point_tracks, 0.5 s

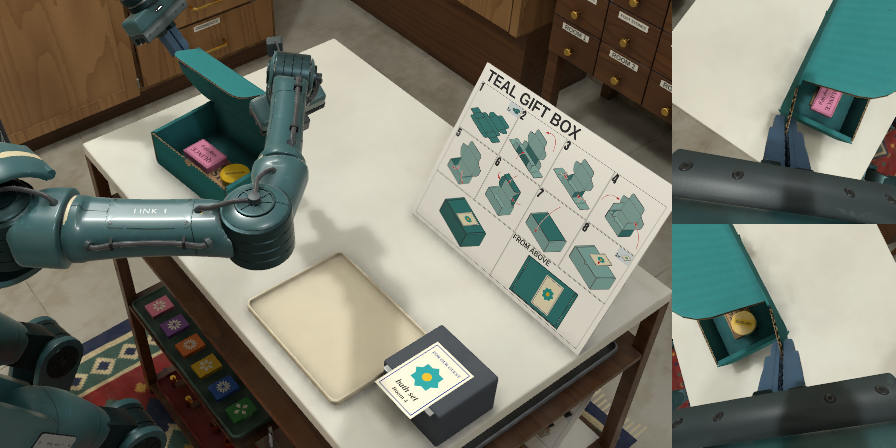R -85 -161 1510, -10 25 96, 87 -44 21, 2. L -270 -299 1655, 51 71 48, -53 70 -48, 2. Base. Camera 1108, -1 -71 -70
0: (287.4, 97.3, 1.394)
1: (277.6, 128.1, 1.507)
2: (289.4, 122.5, 1.512)
10: (145.7, 3.2, 1.597)
11: (182.2, 61.8, 1.650)
12: (189.6, 54.4, 1.660)
base: (0.000, 0.000, 0.000)

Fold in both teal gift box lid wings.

0: (238.0, 108.7, 1.396)
1: (257.4, 130.1, 1.513)
2: (268.8, 131.0, 1.507)
10: (130.5, 33.6, 1.553)
11: (180.7, 75.2, 1.630)
12: (179.7, 67.8, 1.642)
